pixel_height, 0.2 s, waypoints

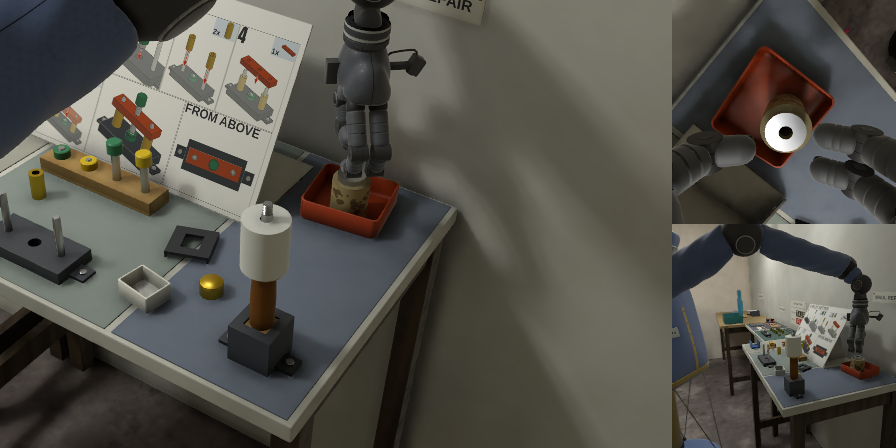R 83 654 1003, 1 100 -1, 21 -1 -98, 44, tips 0 -34 159, 15 32 160, -15 33 160. Base. Camera 756, 5 61 79, 100 -9 0

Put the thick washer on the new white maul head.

R351168084500500500499t500500500i500500500m500500500
